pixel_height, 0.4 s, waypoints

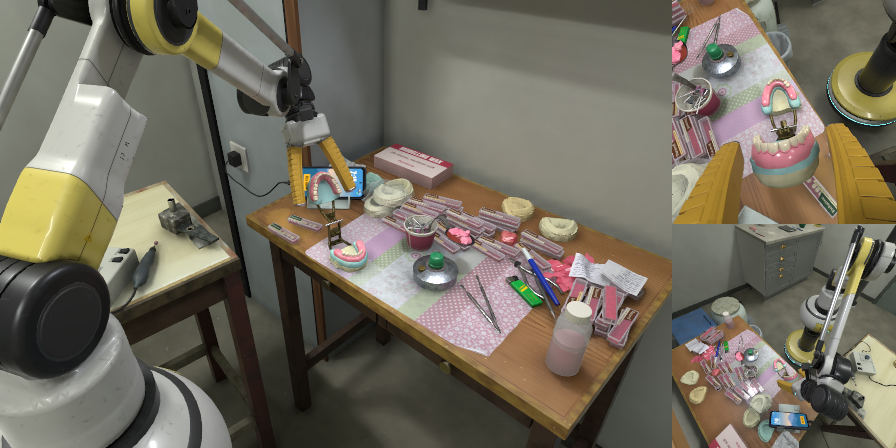R -48 551 881, 25 83 -50, -90 1 -44, 92. Camera 649, -3 57 82, 100 5 0

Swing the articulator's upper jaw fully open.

R322183126507500504519
